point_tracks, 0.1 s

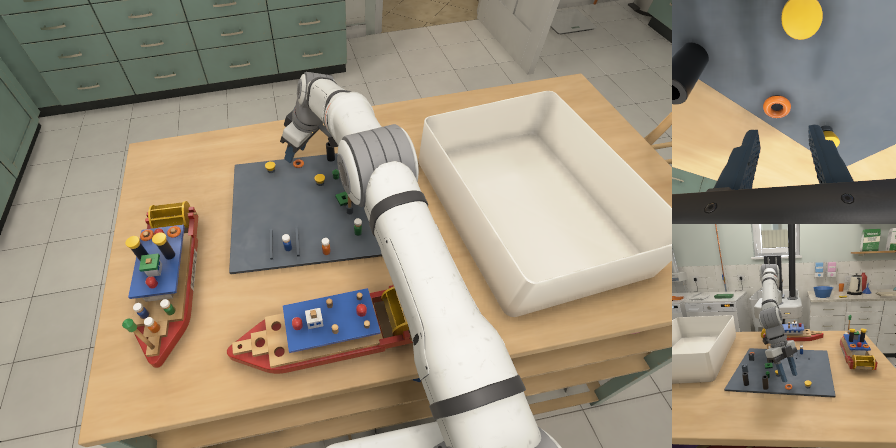R -104 -185 1072, -28 41 87, -55 67 -50, 43. Base. Camera 796, -5 -61 -79
0: (304.7, 121.1, 0.968)
1: (301.6, 143.1, 1.088)
2: (286.9, 157.7, 1.056)
base: (0.000, 0.000, 0.000)

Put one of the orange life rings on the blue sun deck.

0: (304.6, 123.2, 0.979)
1: (301.7, 144.1, 1.099)
2: (286.9, 158.7, 1.068)
